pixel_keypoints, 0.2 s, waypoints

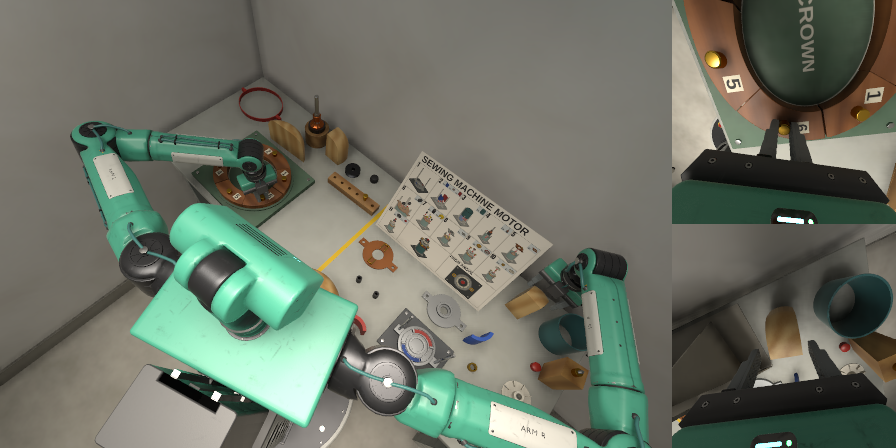R 567 191 915, -4 47 88, 54 76 -38, 69. L -247 -91 1123, -3 49 87, 89 -39 25, 16. Base. Camera 1015, 4 -47 -88

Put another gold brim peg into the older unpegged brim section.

R734581500 L420425500433453502419462498 B500500500
